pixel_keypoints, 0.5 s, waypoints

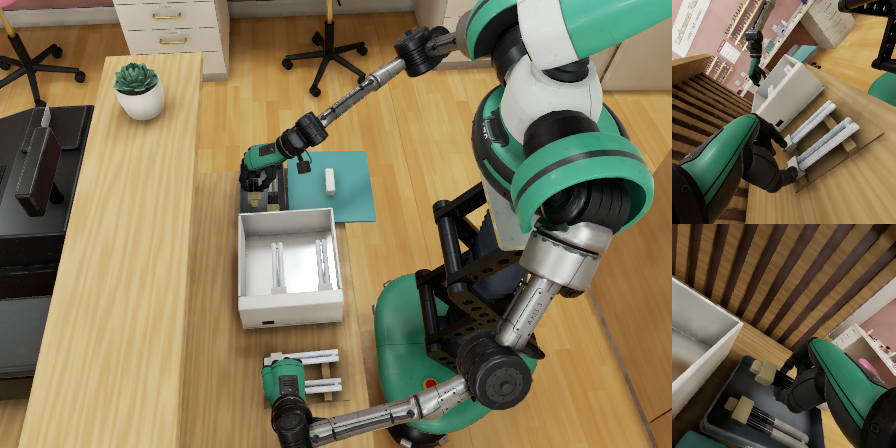R -202 -90 1374, -24 64 73, -97 -9 -25, 9, tips 13 31 124, 15 65 125, 7 45 62, -11 43 56, -22 42 51. L -96 313 1086, -21 37 90, 5 93 -37, 19, tips 15 -23 124, 15 -71 125, 6 -44 74, -10 -40 66, -21 -39 60. Base. Camera 1134, 2 -59 -81

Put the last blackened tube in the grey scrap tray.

R426411527424462524416461526t504524491i504477492m500500501r500500500l501500501 L459726499450755499450720501t500500500i500500500m500500500r500500499l500500500 B500500501
